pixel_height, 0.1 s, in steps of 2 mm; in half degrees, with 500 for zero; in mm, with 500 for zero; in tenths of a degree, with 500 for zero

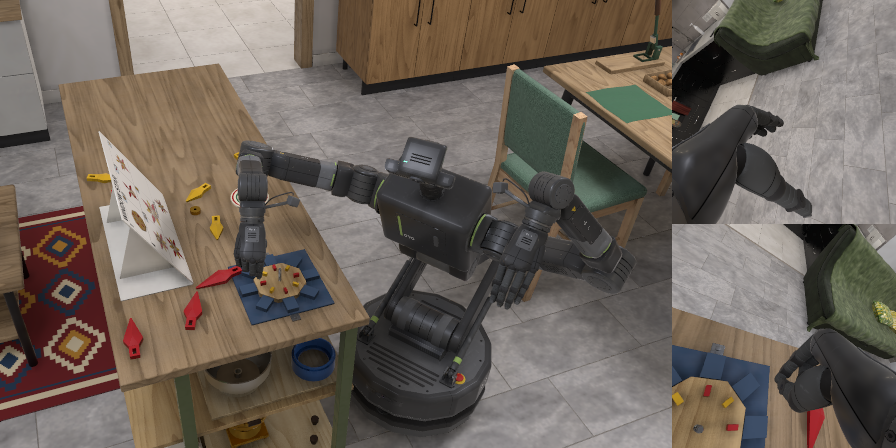R -135 1205 1260, 0 100 0, 3 0 -100, 0, tips 11 45 121, 17 50 124, 7 44 65, -10 41 57, -22 40 52. L 421 1021 1068, 0 100 0, 54 0 84, 96, tips 15 12 123, 21 -106 124, 4 -106 125, -13 -107 122, -28 -104 102. Base. Camera 2103, 3 63 77, 100 -5 0

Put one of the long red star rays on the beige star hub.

R255271447500495499500t504504494i504495495m500499502r500499502l500500501 L505282541t500500500i500500500m500500500 B500500500
